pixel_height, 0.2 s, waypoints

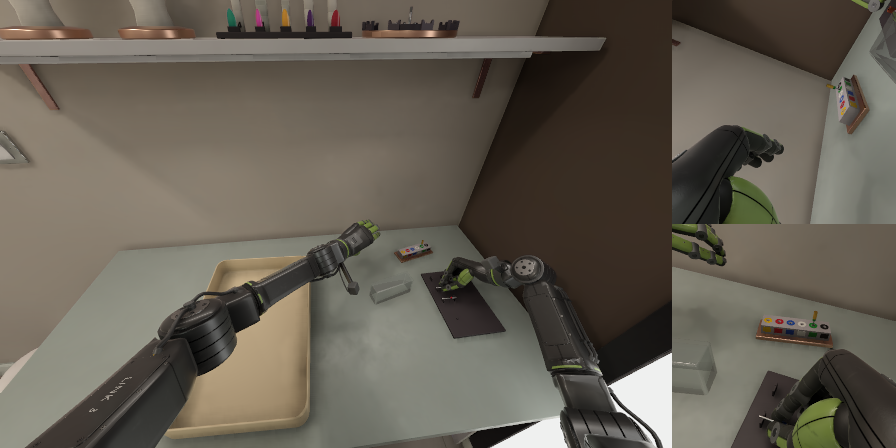R 316 584 445, -50 87 -6, -13 0 99, 0, tips 15 38 124, 17 52 126, 6 44 74, -10 40 66, -22 39 59. L 84 533 570, 13 71 69, -80 49 -35, 96, tips 15 12 123, 21 -106 124, 4 -106 125, -13 -107 122, -28 -104 102. Base. Head -8 38. Camera 609, 0 62 78, 100 0 0

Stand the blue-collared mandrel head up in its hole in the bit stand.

R443284025500500500501t500503500i501499500m500500497r500500497l500500498 L361242076m500500500 B500499500 E503500
